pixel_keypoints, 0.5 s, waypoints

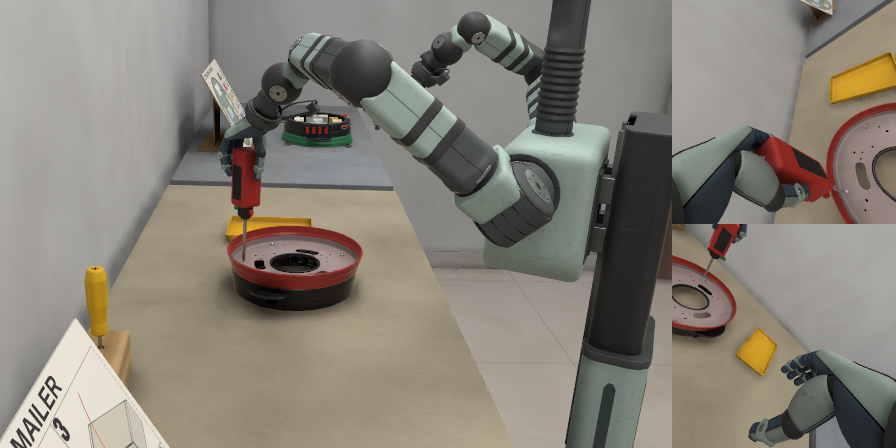R 135 -220 1661, -5 94 33, -99 -10 13, 70, tips 12 -2 104, 17 81 106, 3 81 105, -11 81 102. L -166 -96 1366, -5 94 33, 77 24 -59, 37, tips 12 -13 104, 18 -62 105, 3 -64 105, -11 -60 102. Base. Camera 611, 5 -94 -33

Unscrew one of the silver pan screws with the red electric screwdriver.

R563273500t500500500i500501500m500500500r500500500 L410344507417442510402435504t501470491i499516496m500510497r500502500 B500500500
